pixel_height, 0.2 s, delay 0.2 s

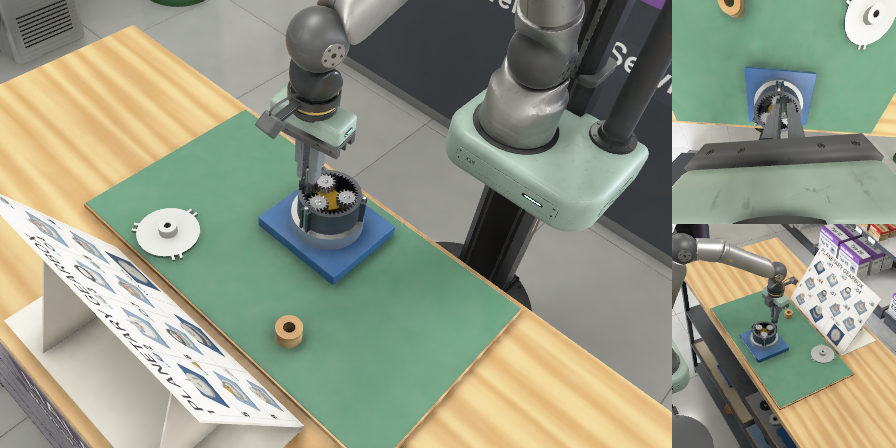R 14 692 684, 0 100 0, -84 0 55, 9. Camera 866, 6 76 65, 100 -8 0

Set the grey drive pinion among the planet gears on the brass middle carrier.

R331169154501504499491
